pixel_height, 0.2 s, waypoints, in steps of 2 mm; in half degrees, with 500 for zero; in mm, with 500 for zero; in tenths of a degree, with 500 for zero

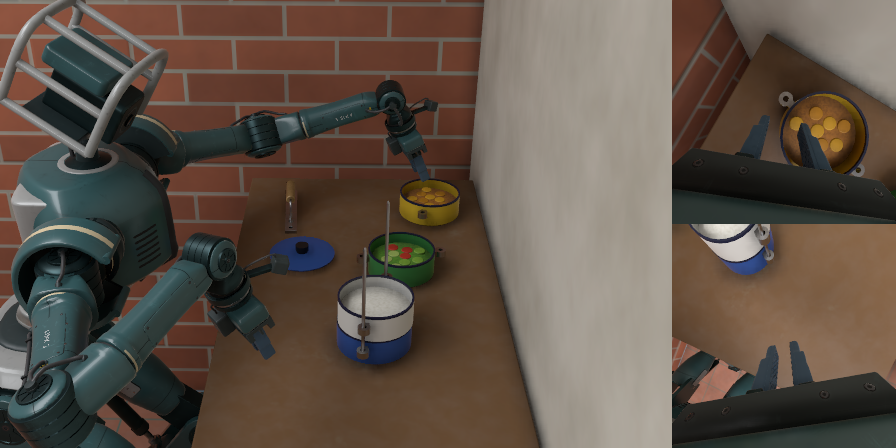R -115 855 1109, 31 93 21, 56 0 -83, 18. L 197 917 1852, 37 92 12, 27 1 -96, 40. Base. Camera 1775, 0 50 87, 100 0 0

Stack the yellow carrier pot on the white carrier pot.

R262345460 L419177420499501500460 B500500500
